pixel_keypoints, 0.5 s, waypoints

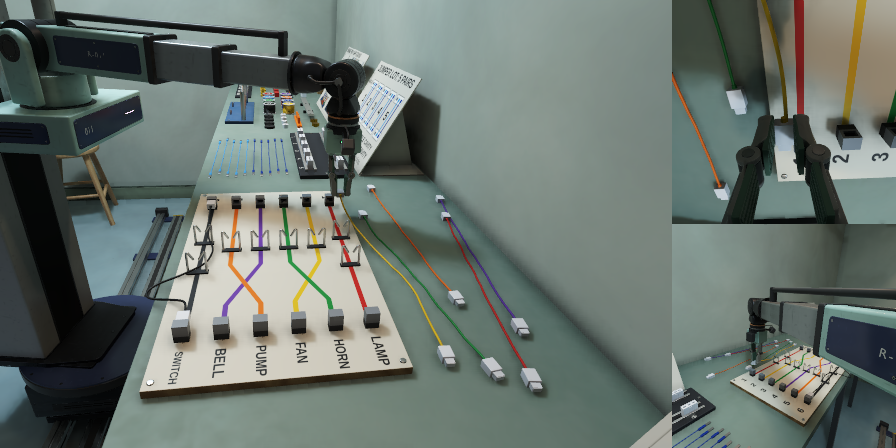R 10 -78 944, -3 89 45, -99 3 -13, 16. Camera 415, 4 -90 -44

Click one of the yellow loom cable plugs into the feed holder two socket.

R473381497477462495467462497
